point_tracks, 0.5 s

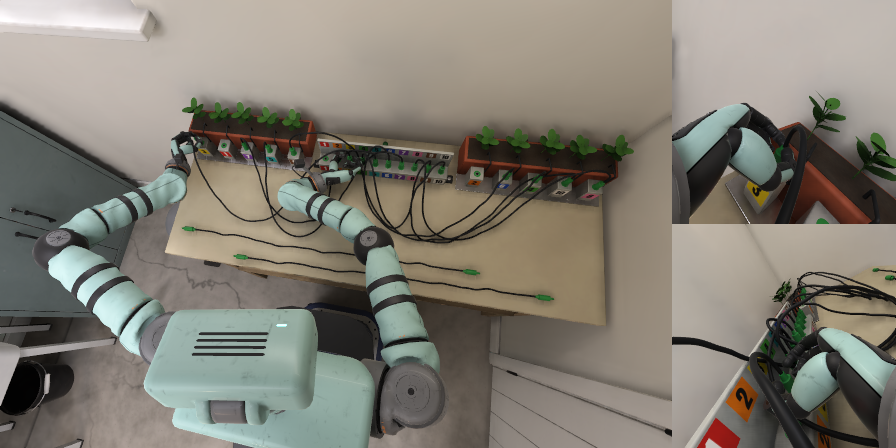R 44 -197 956, 39 -82 41, 92 34 -20, 12, tips 14 21 90, 14 55 92, 5 36 62. L -413 -265 1007, 60 -62 49, 79 55 -26, 0, tips 15 -32 89, 16 -45 90, 5 -37 57. Base. Camera 940, -10 -27 -96
0: (333.6, 186.6, 0.908)
1: (345.1, 152.1, 0.960)
2: (355.5, 155.4, 0.953)
3: (0.014, 0.021, 0.090)
4: (0.014, 0.055, 0.092)
5: (0.005, 0.036, 0.062)
10: (162.9, 155.6, 0.948)
11: (199.5, 136.2, 1.004)
12: (194.9, 133.0, 1.010)
13: (0.015, -0.032, 0.089)
14: (0.016, -0.045, 0.090)
15: (0.005, -0.037, 0.057)
base: (0.000, 0.000, 0.000)

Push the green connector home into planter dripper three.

0: (334.1, 185.6, 0.909)
1: (345.8, 151.4, 0.961)
2: (355.6, 154.5, 0.955)
3: (0.014, 0.024, 0.090)
10: (167.1, 157.5, 0.967)
11: (202.9, 138.6, 1.024)
12: (198.4, 135.4, 1.029)
13: (0.017, -0.045, 0.082)
14: (0.019, -0.033, 0.082)
15: (0.005, -0.038, 0.053)
